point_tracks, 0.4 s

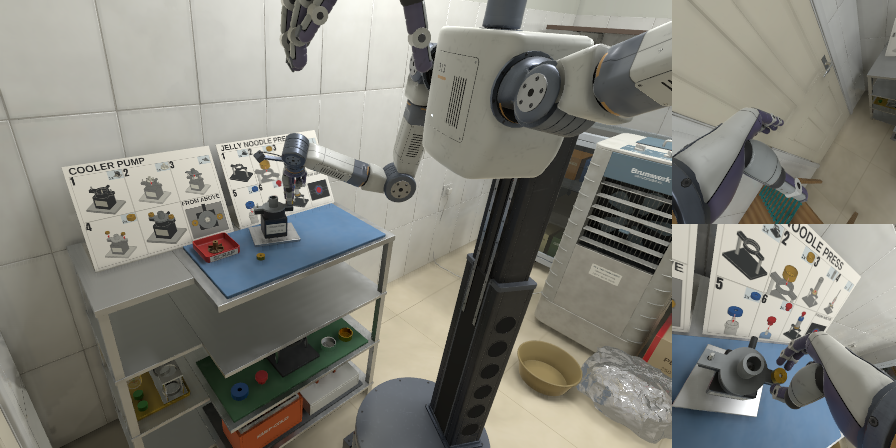R -151 -83 1276, -6 88 47, -12 -47 87, 29, tips 16 25 125, 24 69 125, 6 69 125, -10 41 60, -22 41 54. L 23 -149 348, -6 88 47, 97 -5 22, 96, tips 15 12 123, 21 -106 124, 4 -106 125, -13 -107 122, -28 -104 102. Camera 676, 6 -88 -47
0: (288.4, 162.0, 1.220)
1: (288.4, 200.6, 1.254)
2: (288.2, 194.3, 1.297)
3: (0.016, 0.025, 0.125)
4: (0.024, 0.069, 0.125)
5: (0.006, 0.069, 0.125)
6: (-0.010, 0.041, 0.060)
7: (-0.022, 0.041, 0.054)
10: (375.4, -120.7, 0.292)
11: (421.7, 57.3, 0.361)
12: (295.3, 51.6, 0.335)
13: (0.015, 0.012, 0.123)
14: (0.021, -0.106, 0.124)
15: (0.004, -0.106, 0.125)
16: (-0.013, -0.107, 0.122)
17: (-0.028, -0.104, 0.102)

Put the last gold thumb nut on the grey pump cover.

0: (279.9, 155.7, 1.160)
1: (280.7, 196.6, 1.195)
2: (279.8, 189.9, 1.238)
3: (0.015, 0.025, 0.125)
4: (0.024, 0.069, 0.126)
6: (-0.010, 0.039, 0.064)
7: (-0.021, 0.039, 0.059)
10: (375.2, -120.6, 0.292)
11: (421.5, 57.4, 0.361)
12: (295.2, 51.6, 0.335)
